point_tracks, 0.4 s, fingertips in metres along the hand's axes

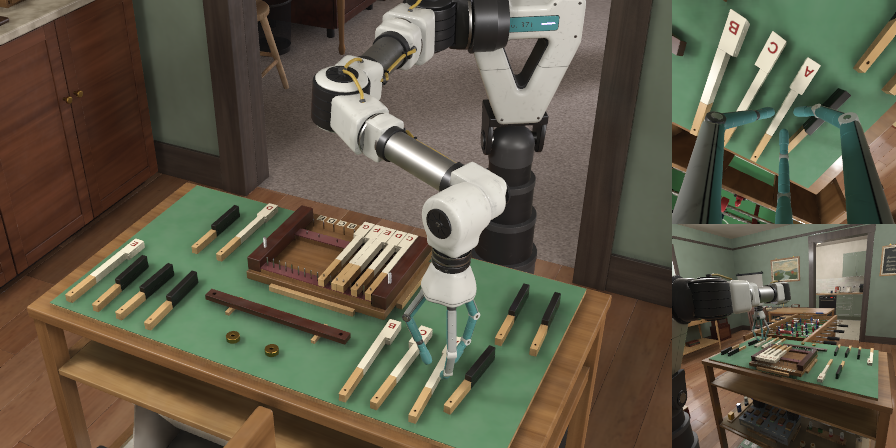R 174 228 1523, 0 83 55, 90 24 -36, 34, tips 0 -23 199, 21 12 199, -20 12 199. Base. Camera 1072, -3 -84 -54
0: (445.9, 304.6, 1.457)
1: (425.4, 356.8, 1.533)
2: (456.4, 366.6, 1.514)
3 thumb: (0.000, -0.023, 0.199)
4 index: (0.021, 0.012, 0.199)
5 middle: (-0.020, 0.012, 0.199)
base: (0.000, 0.000, 0.000)

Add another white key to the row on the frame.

0: (445.2, 315.5, 1.469)
1: (428.3, 367.9, 1.543)
2: (452.1, 375.6, 1.528)
3 thumb: (0.000, -0.018, 0.199)
4 index: (0.015, 0.009, 0.199)
5 middle: (-0.015, 0.009, 0.199)
